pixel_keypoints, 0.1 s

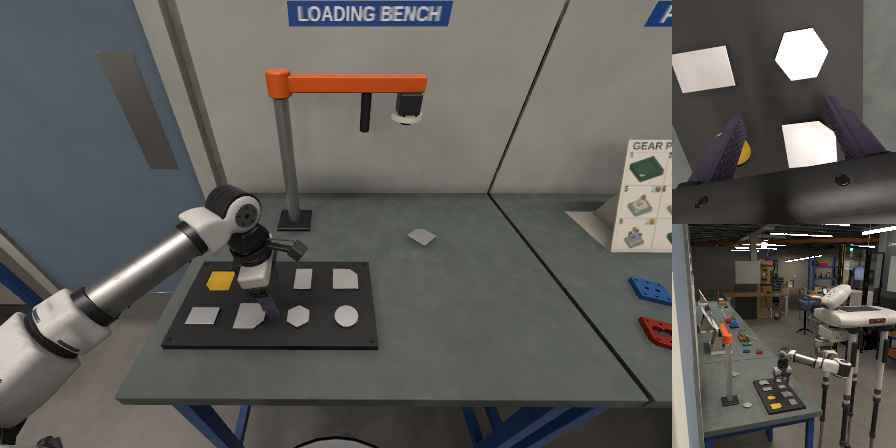R -129 146 565, 14 76 64, 7 64 -77, 73. Base. Head 0 39. Camera 1397, 0 -78 -63

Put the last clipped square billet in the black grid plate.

R449528526462560526463616522 E501499
